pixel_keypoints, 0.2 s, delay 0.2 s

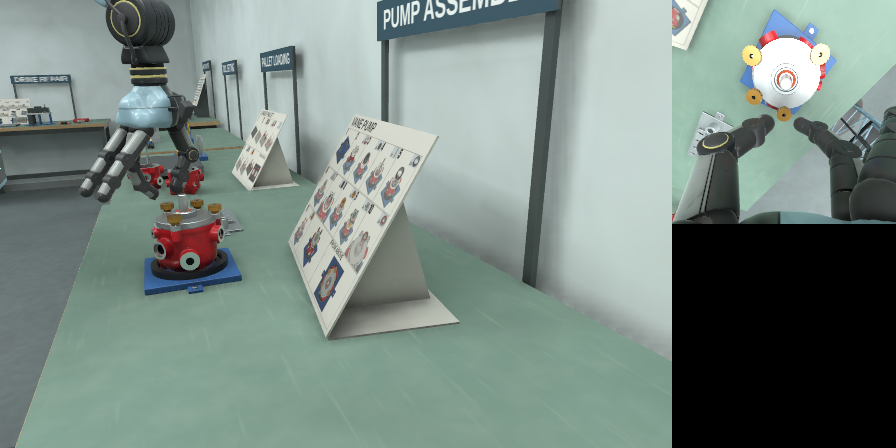R -313 -71 905, 3 95 31, -64 25 -73, 25, tips 0 -25 176, 30 125 156, 0 23 178, -30 125 157. Base. Camera 338, -2 -96 -28

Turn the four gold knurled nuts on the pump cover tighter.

R318346497333440509323451493t500497500i500500500m500503500r500500500
